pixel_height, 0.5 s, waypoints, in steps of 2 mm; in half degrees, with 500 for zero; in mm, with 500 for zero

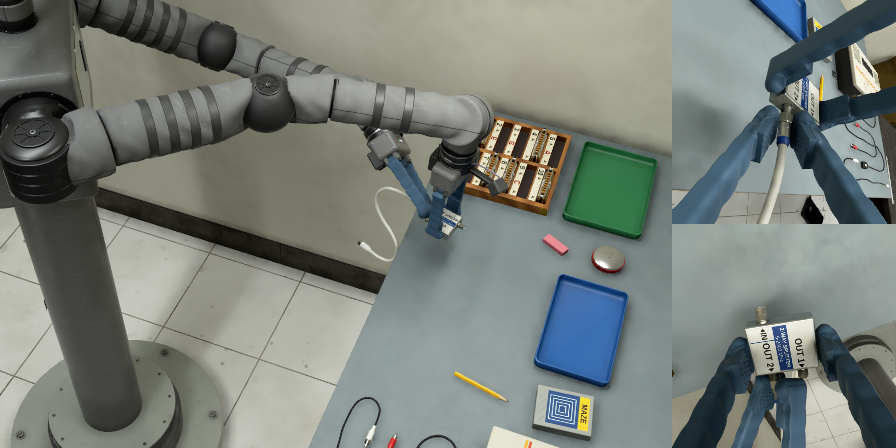R 230 1316 1218, -4 100 2, -56 0 -83, 54. L 202 1326 1250, 50 44 -75, -35 -68 -64, 10. Camera 2241, 2 74 67, 100 -2 0

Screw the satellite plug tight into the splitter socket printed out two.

R443217463500500500490 L427208457588510440497
